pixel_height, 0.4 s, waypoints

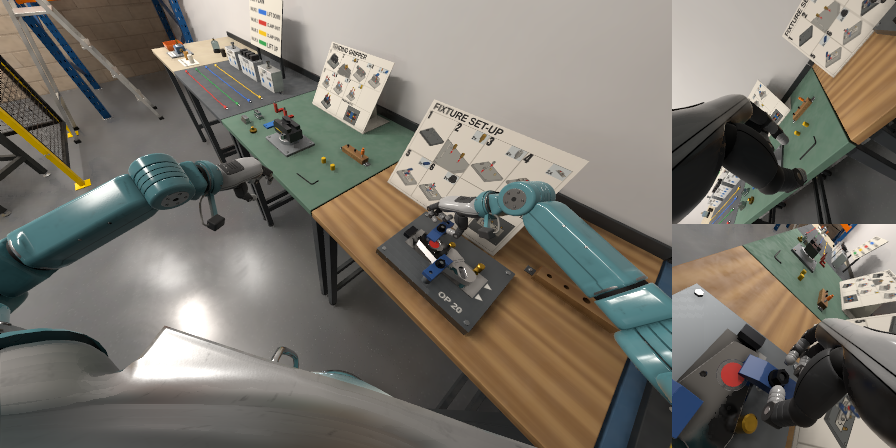R 299 505 390, 0 100 0, -56 0 83, 20, tips 16 23 107, 17 71 108, 6 44 74. L -188 383 419, 4 91 42, -64 34 -68, 24, tips 15 -20 124, 15 -73 125, 6 -44 74. Base. Camera 575, 0 78 62, 100 0 0

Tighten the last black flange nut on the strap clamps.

R440226071500497500491t501505500i501491500m500500500 L260188192500500500501t500500500i500500500m500500499 B500500500
